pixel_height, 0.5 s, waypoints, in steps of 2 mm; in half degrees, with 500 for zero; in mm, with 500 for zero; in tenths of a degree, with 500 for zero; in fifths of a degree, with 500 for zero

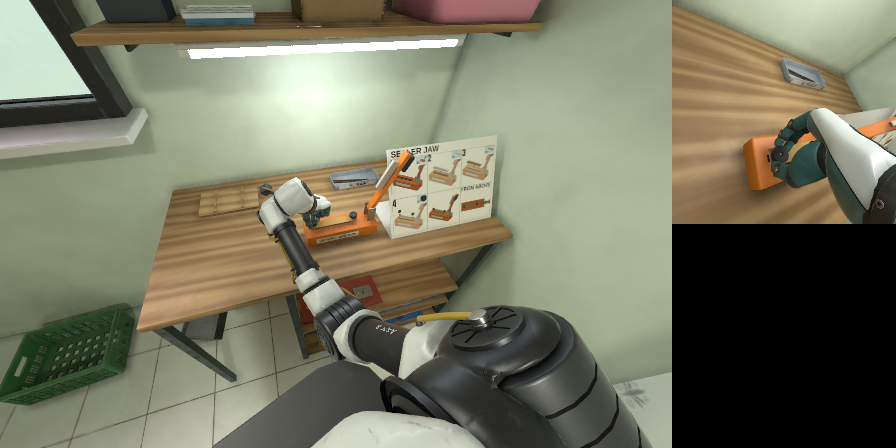R -64 567 539, 0 100 1, 38 0 92, 21, tips 15 29 125, 24 64 126, 7 65 125, -10 42 58, -22 41 52. Base. Head -34 45. Camera 1449, 1 73 68, 100 -2 0

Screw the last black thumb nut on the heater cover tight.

R312221441499541500485t501505499i499495499m500497499r499500501l500500500 B500500500 E501500
